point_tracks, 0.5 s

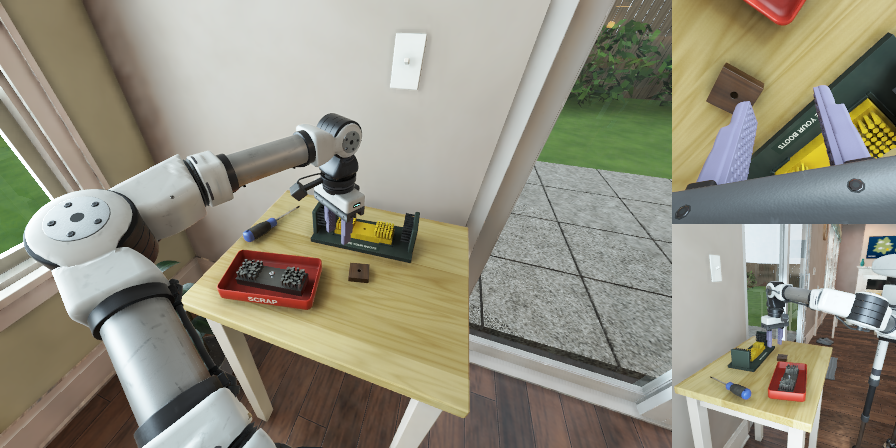R 5 19 620, 0 77 63, -62 -50 61, 43. Base. Head -14 38. Camera 503, 0 -78 -62
0: (337.4, 185.7, 0.544)
1: (346.3, 238.6, 0.600)
2: (328.9, 224.3, 0.639)
base: (0.000, 0.000, 0.000)
head: (-0.250, 0.671)

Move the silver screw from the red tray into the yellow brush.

0: (273.5, 203.2, 0.513)
1: (291.7, 248.0, 0.590)
2: (270.8, 250.0, 0.586)
head: (-0.248, 0.671)
